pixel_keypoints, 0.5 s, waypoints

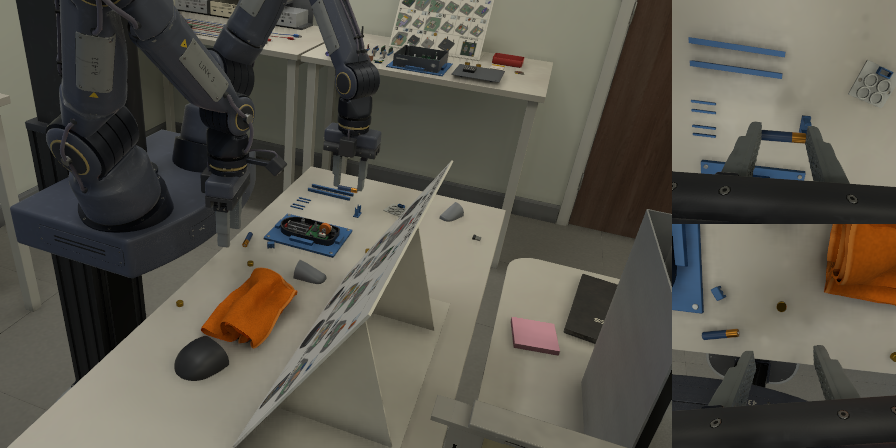R -192 12 1058, -7 87 49, -15 48 -87, 56. L 28 -90 1270, -6 86 50, 95 21 -23, 42. Base. Camera 1413, 7 -87 -49

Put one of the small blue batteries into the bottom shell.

R392418500 L473380430483467434459457434 B500500500
